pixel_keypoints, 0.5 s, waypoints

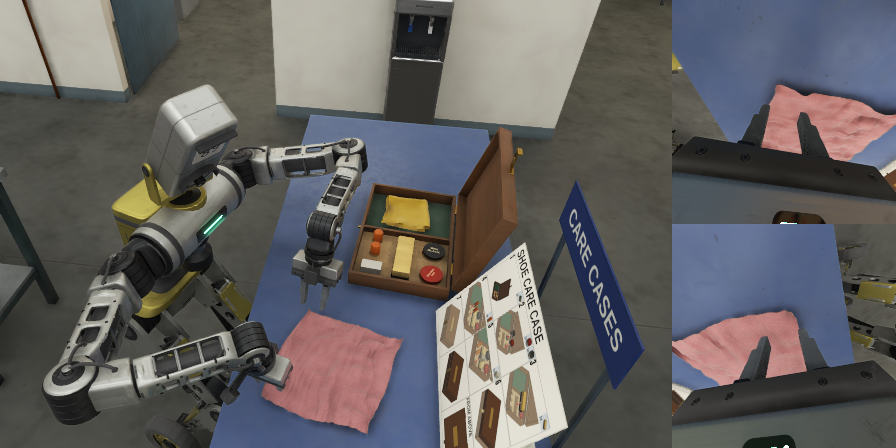R -140 331 1085, 6 57 82, -93 -26 25, 40. L -55 188 1248, -12 88 47, 93 26 -25, 40. Base. Camera 1037, 3 -75 -66

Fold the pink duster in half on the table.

R429723533450756532425744530 L480574527487639527465629525 B500500500
